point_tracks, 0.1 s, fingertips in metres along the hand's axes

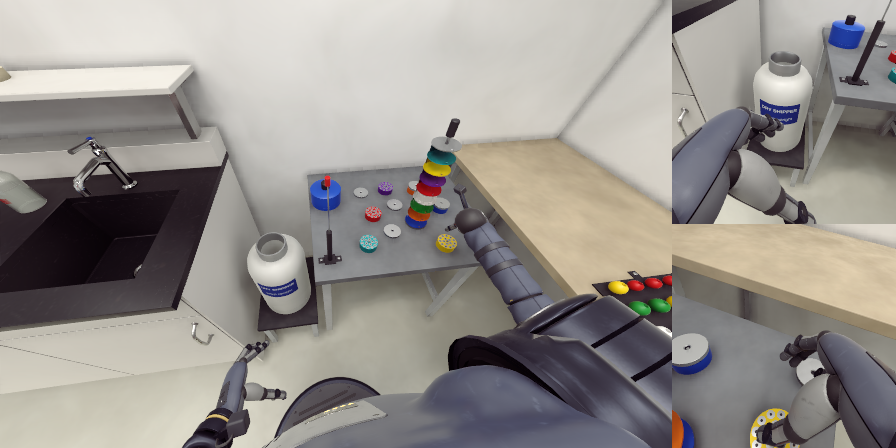R 445 10 795, -6 24 97, 98 -15 9, 80, tips 15 -1 124, 24 94 125, 6 94 125, -10 40 66, -21 39 60. L -151 343 531, 55 25 80, 52 64 -56, 96, tips 15 12 123, 21 -106 124, 4 -106 125, -13 -107 122, -28 -104 102. Base. Head -21 49. Camera 1135, 0 -66 -75
0: (484.1, 216.9, 0.678)
1: (447.2, 228.0, 0.790)
2: (473.4, 223.8, 0.799)
3 thumb: (0.015, -0.001, 0.124)
4 index: (0.024, 0.094, 0.125)
5 middle: (0.006, 0.094, 0.125)
6 ring: (-0.010, 0.040, 0.066)
7 little: (-0.021, 0.039, 0.060)
10: (223.2, 383.9, 0.435)
11: (280.5, 394.0, 0.498)
12: (262.8, 344.5, 0.563)
13 thumb: (0.015, 0.012, 0.123)
14 index: (0.021, -0.106, 0.124)
15 middle: (0.004, -0.106, 0.125)
16 ring: (-0.013, -0.107, 0.122)
17 little: (-0.028, -0.104, 0.102)
base: (0.000, 0.000, 0.000)
head: (-0.368, 0.853)

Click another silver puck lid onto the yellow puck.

0: (496.0, 214.9, 0.686)
1: (460.3, 233.4, 0.788)
2: (486.1, 228.7, 0.799)
6 ring: (-0.010, 0.041, 0.066)
7 little: (-0.020, 0.039, 0.059)
base: (0.000, 0.000, 0.001)
